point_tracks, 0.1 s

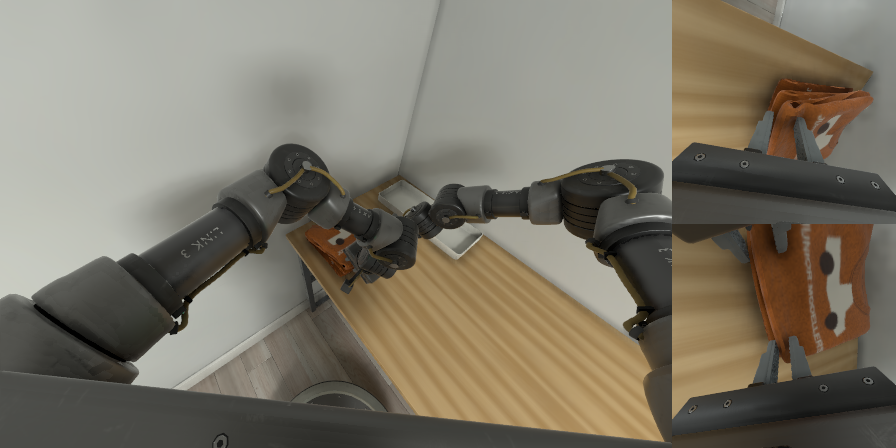R 141 63 782, -41 35 85, -58 -81 6, 16. L 52 121 734, -21 21 95, -58 -81 5, 30. Base. Head 5 50. Camera 707, 0 -64 -77
0: (402.0, 230.7, 0.681)
1: (381.6, 247.0, 0.781)
2: (375.0, 237.9, 0.783)
10: (365.0, 260.0, 0.619)
11: (347.3, 255.8, 0.735)
12: (356.8, 269.3, 0.733)
base: (0.000, 0.000, 0.000)
head: (0.086, 0.874)

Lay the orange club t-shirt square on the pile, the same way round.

0: (402.6, 230.7, 0.678)
1: (383.5, 249.1, 0.778)
2: (374.0, 235.9, 0.781)
10: (366.0, 260.3, 0.617)
11: (347.7, 255.5, 0.733)
12: (358.1, 270.3, 0.730)
base: (0.000, 0.000, 0.001)
head: (0.087, 0.873)
